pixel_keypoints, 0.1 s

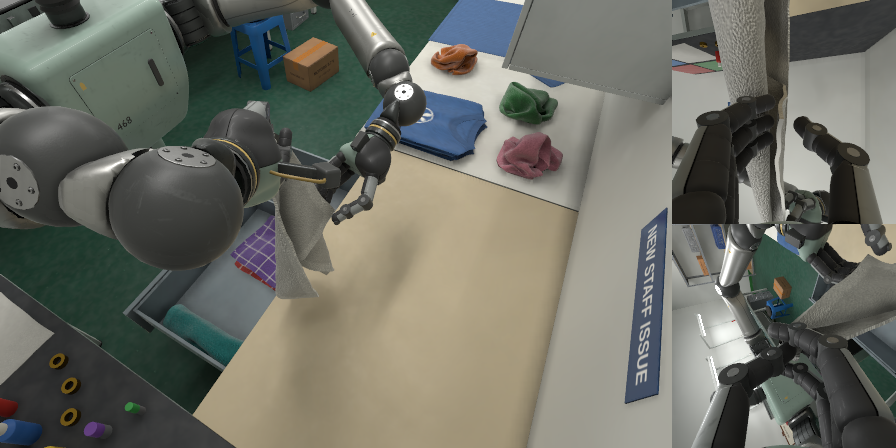R -85 -105 438, 6 -41 91, -6 91 41, 0, tips 0 3 139, 23 -6 141, 0 19 150, -23 -4 141. L -8 -24 617, -56 82 -11, 73 43 -53, 20, tips 0 19 145, 23 -18 147, 0 -18 147, -23 -18 147. Base. Camera 1592, -4 -59 -81

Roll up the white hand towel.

R400408500t500511493i500500500m500476491r500500500 L531398498503489495484473500t500501500i500500500m500500500r500500500 B500500500
